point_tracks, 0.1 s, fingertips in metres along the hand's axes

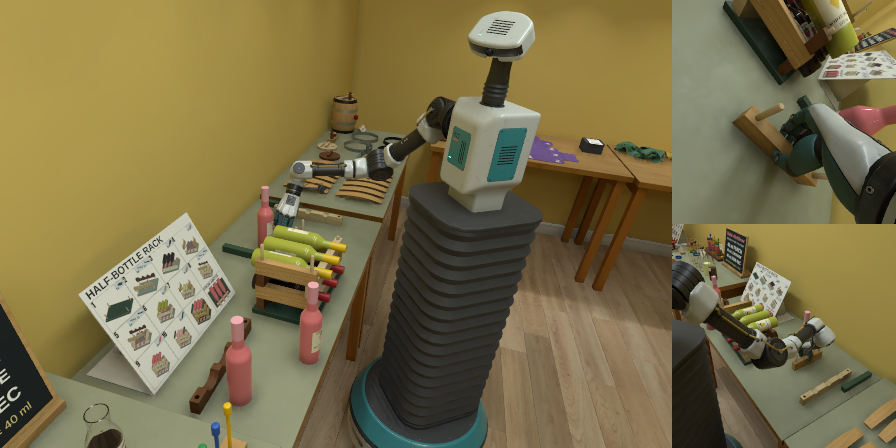R -190 22 1713, -25 84 49, -10 48 -87, 18, tips 16 30 123, 21 64 125, 4 63 125, -13 60 122, -27 61 110. Base. Camera 902, 7 -87 -48
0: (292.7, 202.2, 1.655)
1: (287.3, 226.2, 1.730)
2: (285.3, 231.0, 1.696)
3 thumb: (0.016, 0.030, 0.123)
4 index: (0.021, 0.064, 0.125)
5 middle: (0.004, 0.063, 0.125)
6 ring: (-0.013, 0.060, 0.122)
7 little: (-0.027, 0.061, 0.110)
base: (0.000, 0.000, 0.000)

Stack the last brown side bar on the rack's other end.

0: (292.6, 202.0, 1.654)
1: (286.8, 226.9, 1.722)
2: (285.7, 229.9, 1.702)
3 thumb: (0.017, 0.054, 0.115)
4 index: (0.021, 0.049, 0.120)
5 middle: (0.005, 0.055, 0.122)
6 ring: (-0.012, 0.056, 0.120)
7 little: (-0.027, 0.060, 0.110)
